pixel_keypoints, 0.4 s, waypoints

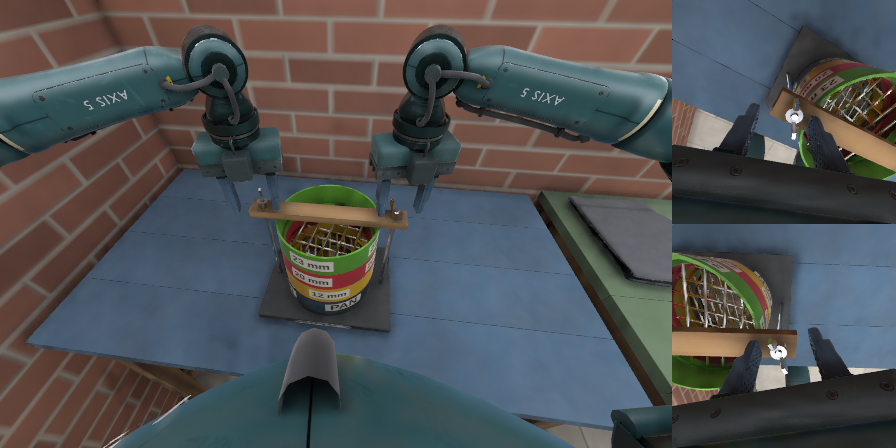R 106 -30 437, -1 70 71, 99 -10 10, 54. L -135 -35 444, 0 69 72, 99 -10 9, 54. Base. Head -4 46. Camera 533, 0 -70 -72

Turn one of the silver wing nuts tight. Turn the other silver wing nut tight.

R575376481537481485581474485 L407363519447459515403464515 B500500500 E500500
